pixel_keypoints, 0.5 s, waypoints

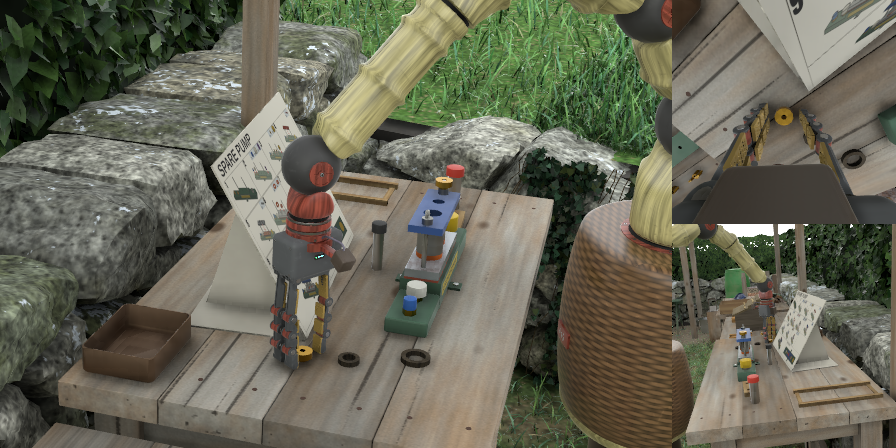R -48 176 1632, -5 92 38, 75 -21 63, 50. Base. Camera 804, 5 -93 -38

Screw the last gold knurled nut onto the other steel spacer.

R470570500459685508473676493 B500500500
